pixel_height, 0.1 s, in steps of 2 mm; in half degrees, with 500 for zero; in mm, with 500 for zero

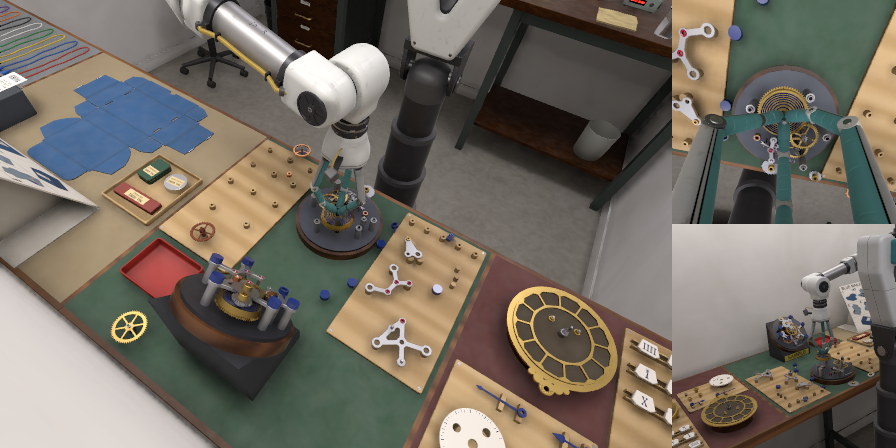R 51 583 488, 0 100 0, -66 0 75, 2, tips 0 -7 199, 6 4 199, -6 4 200. Camera 1547, 6 79 61, 100 -8 0

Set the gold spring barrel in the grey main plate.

R338214472500501499499t500510496i486492494m514492494
